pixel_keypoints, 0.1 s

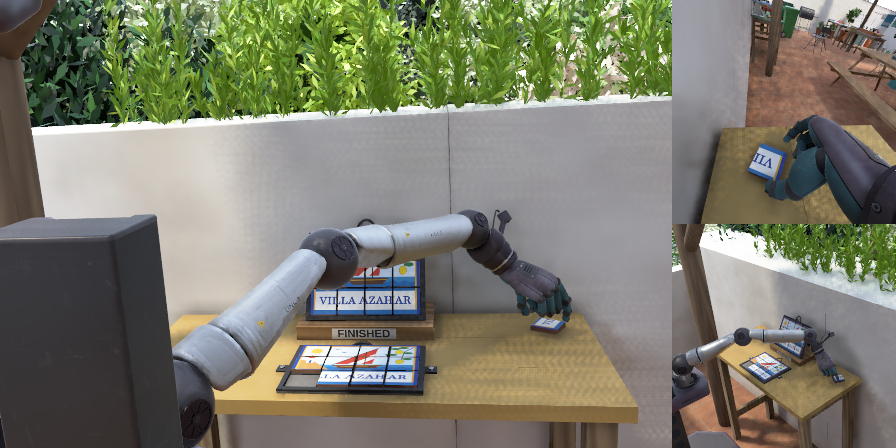R 418 177 1300, 30 82 48, 80 6 -60, 44, tips 15 6 124, 15 87 125, 7 43 74, -10 40 66, -21 39 60. Base. Camera 500, -6 -98 -20

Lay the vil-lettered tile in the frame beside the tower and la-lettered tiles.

R698566501692633500721639503t500499500i500500500m500500500r500500499l500500500
